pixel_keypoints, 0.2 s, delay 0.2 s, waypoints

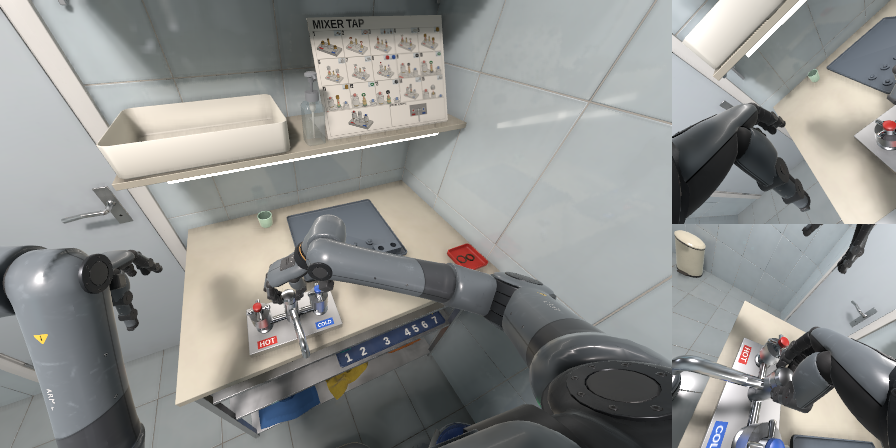R -121 182 609, 0 73 68, -100 3 -3, 26, tips 16 24 123, 25 66 125, 6 68 125, -13 41 58. L -368 131 461, 0 73 68, 26 65 -71, 96, tips 17 13 122, 29 -106 123, 6 -107 125, -18 -107 121. Base. Camera 681, 0 -73 -68

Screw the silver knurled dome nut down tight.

R444562504454612488447599518t506542481i498478491m500478489r500500500 L265539502297644502315566501 B500500500
